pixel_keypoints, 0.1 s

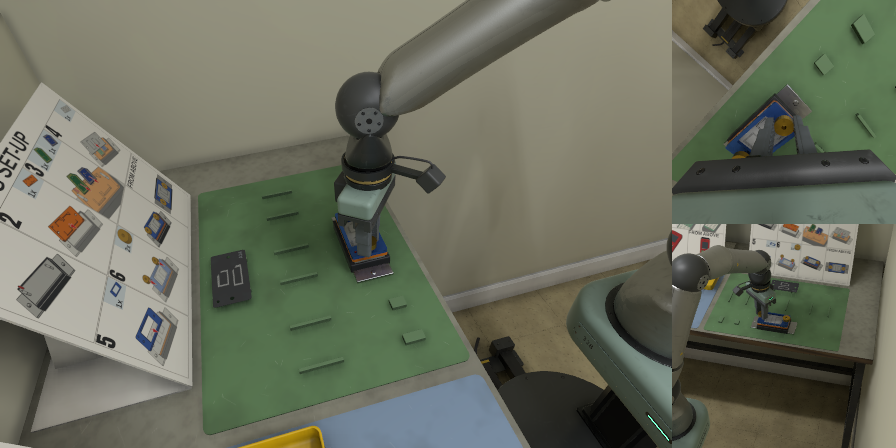R 50 27 636, 5 74 67, -39 63 -67, 24. Camera 498, -6 -74 -67

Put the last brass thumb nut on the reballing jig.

R531431501540517489523533512
